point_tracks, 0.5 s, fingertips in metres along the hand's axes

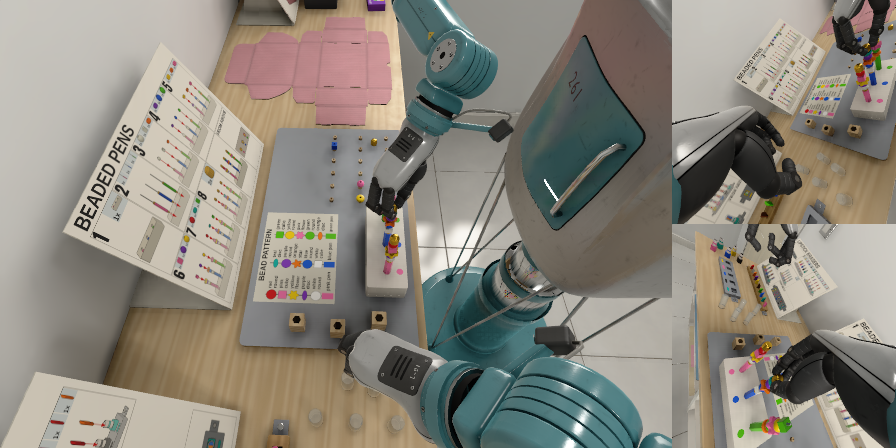R 93 -30 600, 3 55 83, -78 53 -33, 7, tips 15 36 124, 24 58 125, 6 58 125. L 52 175 420, 1 55 84, 85 44 -30, 13, tips 17 -27 106, 17 -66 107, 6 -44 74. Base. Camera 660, -1 -55 -84
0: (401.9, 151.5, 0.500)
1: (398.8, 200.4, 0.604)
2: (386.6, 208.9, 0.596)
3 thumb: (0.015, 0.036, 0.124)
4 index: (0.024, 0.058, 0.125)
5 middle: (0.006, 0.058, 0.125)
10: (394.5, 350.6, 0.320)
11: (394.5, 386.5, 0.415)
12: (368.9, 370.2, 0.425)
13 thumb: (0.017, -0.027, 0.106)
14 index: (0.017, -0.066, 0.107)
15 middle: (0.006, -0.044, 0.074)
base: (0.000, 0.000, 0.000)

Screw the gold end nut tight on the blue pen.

0: (402.2, 151.7, 0.499)
1: (398.6, 205.6, 0.599)
2: (386.0, 204.6, 0.600)
3 thumb: (0.015, 0.037, 0.124)
10: (394.4, 350.9, 0.320)
11: (394.7, 386.8, 0.415)
12: (368.6, 370.3, 0.425)
13 thumb: (0.017, -0.028, 0.106)
15 middle: (0.006, -0.044, 0.073)
